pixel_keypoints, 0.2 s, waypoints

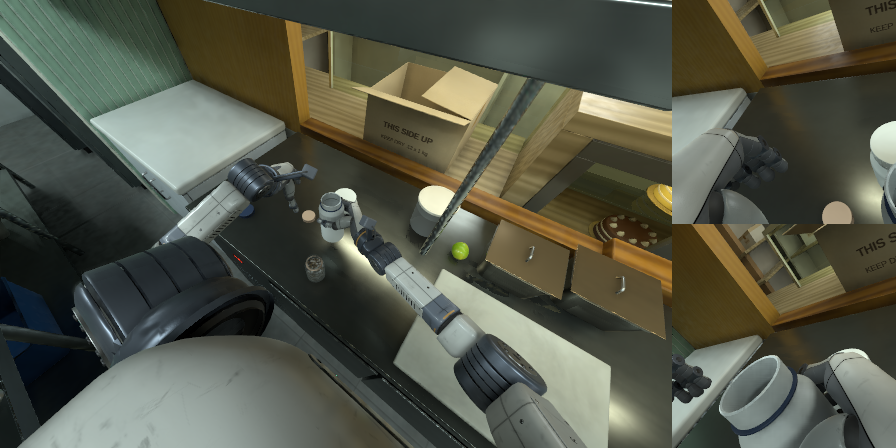R -28 -32 639, -89 -11 45, 37 -76 54, 48, tips 17 16 123, 21 77 124, 4 80 125, -12 84 122, -27 87 110. L -113 -83 621, 17 46 87, 8 88 -48, 78, tips 15 0 124, 21 -93 125, 4 -94 125, -13 -94 122, -27 -95 107. Head 37 54. Camera 650, 0 -58 -81

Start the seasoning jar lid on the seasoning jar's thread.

R529488499485492506493472493t502556474i499467490m500480495r501489499l502500500 L428419548445480552441434544t500500500i500500500m500500500r500501500l500500500
